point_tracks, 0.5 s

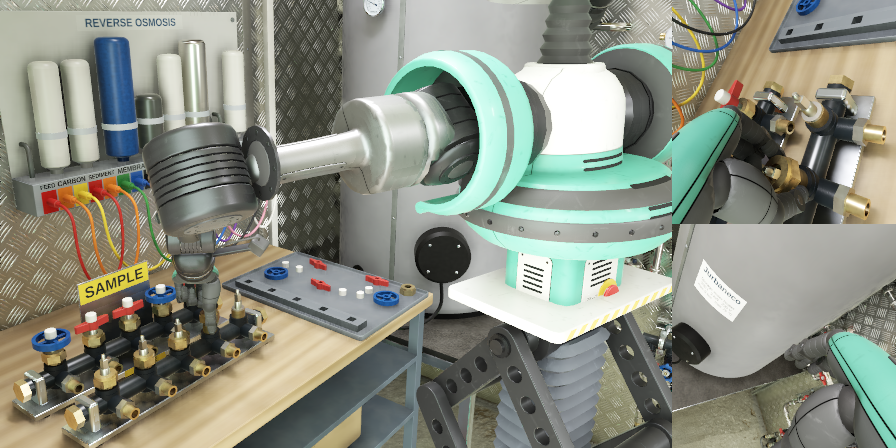R 448 -302 1240, -1 95 31, -13 -31 94, 96, tips 15 -12 123, 21 106 124, 4 106 125, -13 107 122, -28 104 102. L -220 170 1086, -1 95 32, 19 31 -93, 9, tips 20 -31 124, 15 -64 125, 7 -45 63, -10 -43 56, -22 -42 51. Base. Camera 597, 1 -95 -32
0: (568.5, 6.8, 1.203)
1: (575.3, 73.4, 1.186)
2: (547.9, 68.6, 1.295)
3: (0.015, -0.012, 0.123)
4: (0.021, 0.106, 0.124)
5: (0.004, 0.106, 0.125)
6: (-0.013, 0.107, 0.122)
7: (-0.028, 0.104, 0.102)
10: (204.0, 256.7, 1.048)
11: (208.0, 324.9, 1.073)
12: (208.0, 317.3, 1.100)
13: (0.020, -0.031, 0.124)
14: (0.015, -0.064, 0.125)
15: (0.007, -0.045, 0.063)
16: (-0.010, -0.043, 0.056)
17: (-0.022, -0.042, 0.051)
base: (0.000, 0.000, 0.000)

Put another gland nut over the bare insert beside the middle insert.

0: (568.2, 6.8, 1.203)
1: (575.0, 73.4, 1.186)
2: (547.6, 68.6, 1.295)
10: (204.3, 256.6, 1.050)
11: (203.9, 323.1, 1.080)
12: (211.8, 318.6, 1.096)
13: (0.014, -0.047, 0.118)
14: (0.018, -0.048, 0.120)
